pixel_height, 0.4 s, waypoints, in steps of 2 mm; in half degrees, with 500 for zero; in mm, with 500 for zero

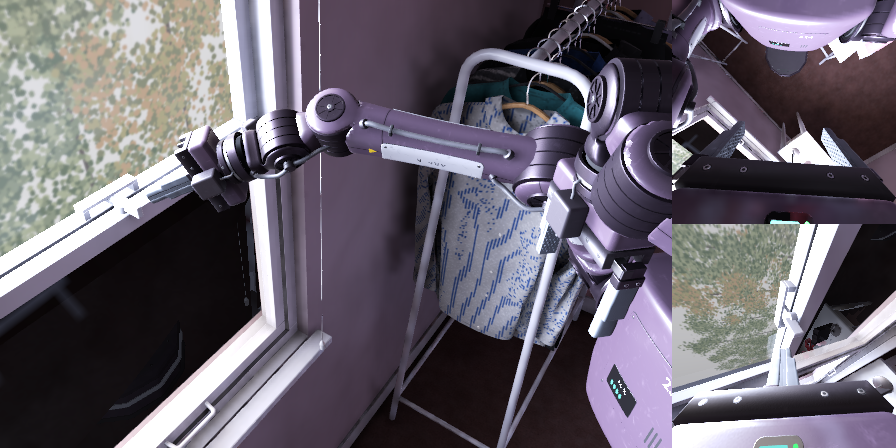R -252 520 686, -90 43 -1, 43 90 1, 0. L 253 440 436, 0 100 0, 17 0 -98, 110. Camera 2074, 1 64 77, 100 -1 0

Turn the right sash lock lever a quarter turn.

R149198775499495503500 L573280817500500500500
